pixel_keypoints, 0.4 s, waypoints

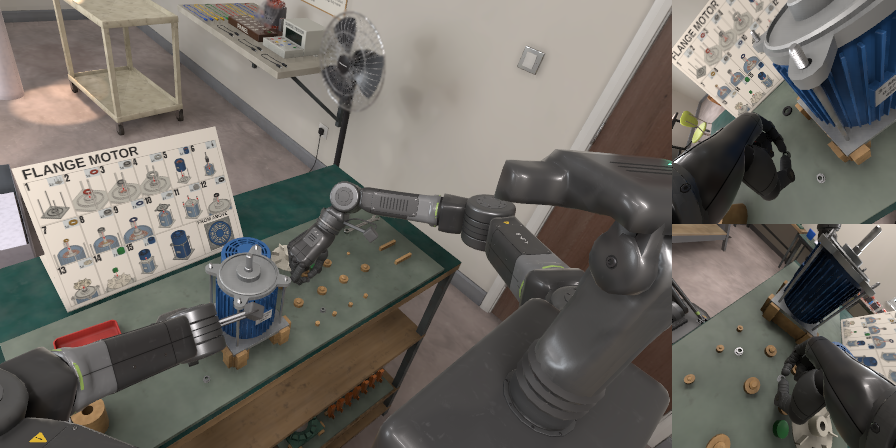R -72 133 1051, -17 77 62, -73 33 -60, 0, tips 17 35 106, 19 56 108, 6 44 66, -10 42 59, -21 41 54. L -278 239 824, -17 77 62, 55 60 -59, 0, tips 18 -34 107, 19 -55 107, 6 -44 66, -10 -42 59, -21 -40 54. Base. Camera 1664, 17 -76 -62

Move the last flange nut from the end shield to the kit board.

R476537517472589515466594516t500503499i500497499m500500500r500500500l501500500 L344653532348717529346704530t500498499i501503498m500500501r500501500l500500500 B500500500
